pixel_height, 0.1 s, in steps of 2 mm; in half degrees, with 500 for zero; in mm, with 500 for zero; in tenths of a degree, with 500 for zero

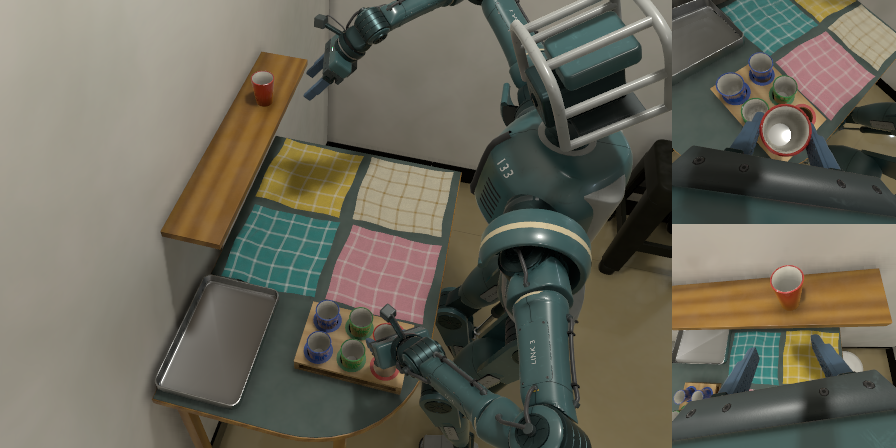R -40 901 1143, -63 77 4, 5 -1 100, 73. L 126 1139 604, -24 77 60, 93 1 37, 55. Base. Camera 2064, 2 78 62, 100 -2 0

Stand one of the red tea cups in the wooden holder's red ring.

R300077586500503500500 L388343456500501500496 B500500500
